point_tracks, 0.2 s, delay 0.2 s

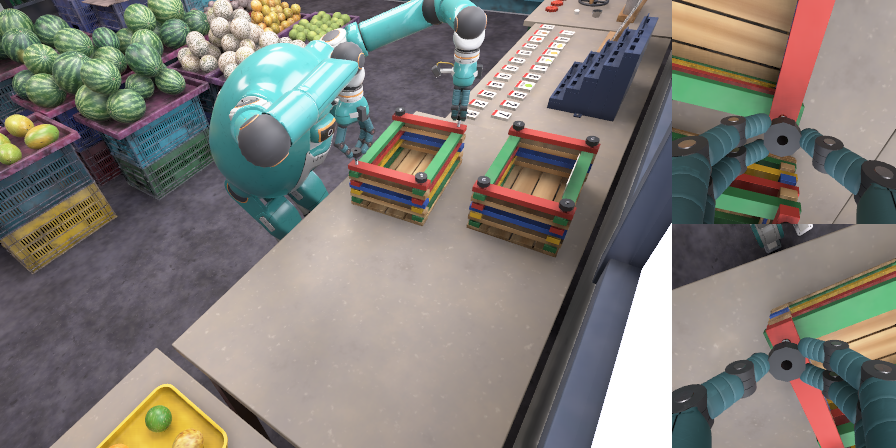R 49 -190 1062, 10 71 69, 77 -50 40, 21, tips 0 -19 145, 12 19 146, -12 19 146. L 342 -308 1142, 11 71 69, 33 -68 65, 21, tips 0 20 146, 12 -18 147, -12 -19 147. Base. Camera 1585, -10 -71 -69
0: (350.4, 106.4, 0.979)
1: (348.0, 152.4, 1.054)
2: (360.0, 145.6, 1.070)
3: (0.000, -0.019, 0.145)
4: (0.012, 0.019, 0.146)
5: (-0.012, 0.019, 0.146)
10: (464.0, 68.8, 1.058)
11: (460.3, 107.3, 1.155)
12: (458.3, 114.9, 1.128)
13: (0.000, 0.020, 0.146)
14: (0.012, -0.018, 0.147)
15: (-0.012, -0.019, 0.147)
base: (0.000, 0.000, 0.000)

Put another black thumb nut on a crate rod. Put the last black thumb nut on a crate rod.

0: (350.7, 109.4, 0.984)
1: (350.5, 153.6, 1.062)
2: (357.9, 149.4, 1.073)
3: (0.000, -0.012, 0.143)
4: (0.012, 0.014, 0.145)
5: (-0.012, 0.014, 0.144)
10: (463.7, 71.5, 1.064)
11: (459.6, 110.9, 1.156)
12: (458.4, 115.9, 1.138)
13: (0.000, 0.018, 0.145)
14: (0.012, -0.017, 0.147)
15: (-0.012, -0.016, 0.146)
